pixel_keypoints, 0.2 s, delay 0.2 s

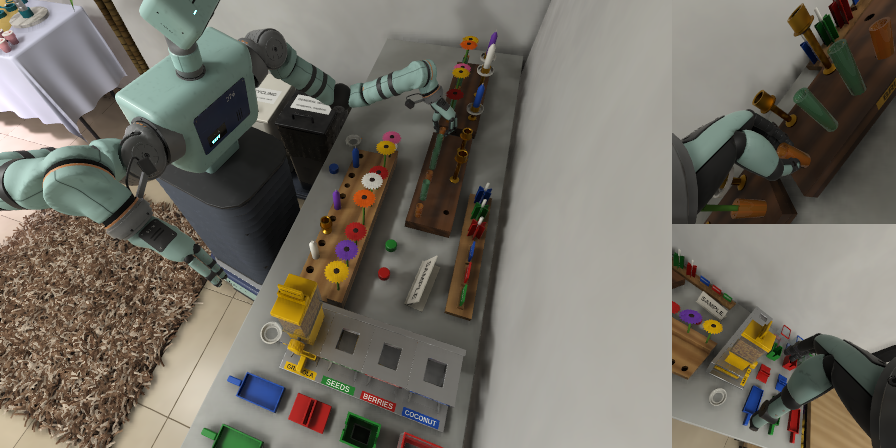R -228 64 583, 9 49 87, 84 44 -33, 81, tips 13 -10 103, 18 89 104, 3 90 105. L 348 -302 1154, 10 55 83, -85 -38 36, 13, tips 12 -26 104, 17 -52 105, 3 -50 105. Base. Camera 898, -7 -54 -84

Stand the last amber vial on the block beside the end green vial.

R325504500t500500500i500500500 L610316503602361501607363505t502488497i500509497m500504499 B500500500
